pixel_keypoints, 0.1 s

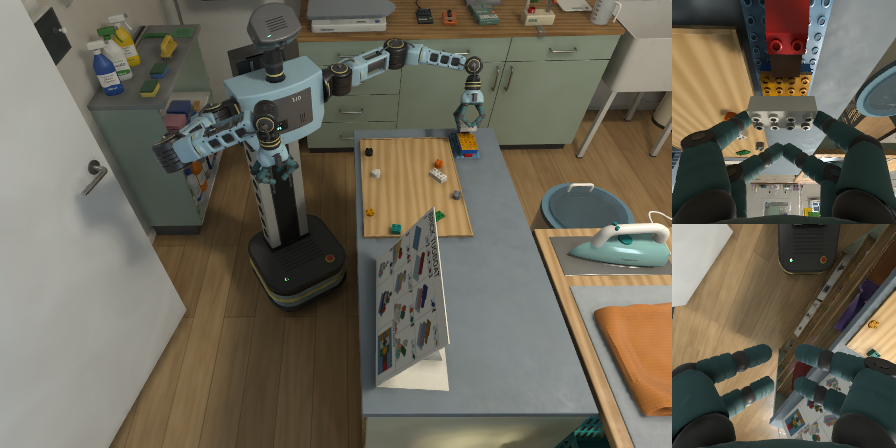R -176 -130 1316, 3 66 75, 86 -39 32, 19, tips 19 -18 109, 19 17 109, -19 17 109, -19 -17 109. L 525 -388 1747, 2 95 31, 100 -2 -2, 57, tips 19 35 130, 19 -38 131, -19 -6 124, -19 5 124. Base. Camera 2037, -3 -66 -75

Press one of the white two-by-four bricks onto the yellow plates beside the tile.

R435385500433438499447429501t500500500i500500500m500500500r500500500 L634304500640351500624352500t500470492i502546483m500511494r500489494 B500500500
